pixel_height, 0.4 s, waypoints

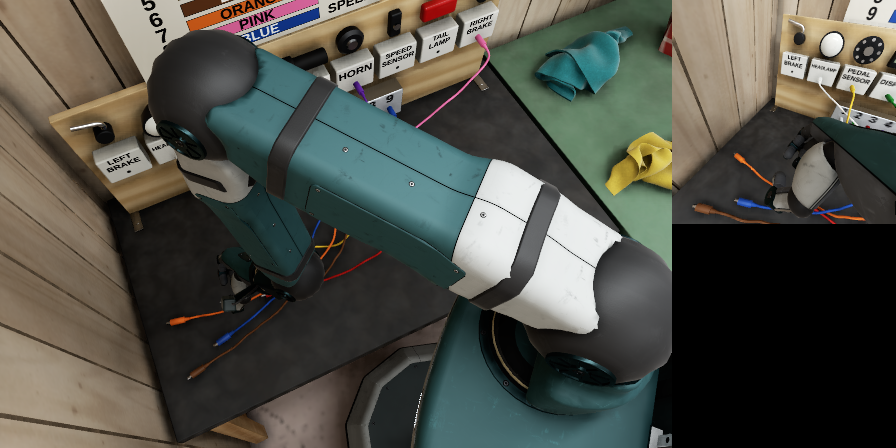R -228 846 284, -41 86 -31, -43 12 90, 12, tips 17 27 106, 17 67 108, 6 43 74. Base. Camera 990, -4 90 44, 100 4 0

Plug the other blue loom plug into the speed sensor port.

R230326060514477502500i500500500m500500500 B500500500
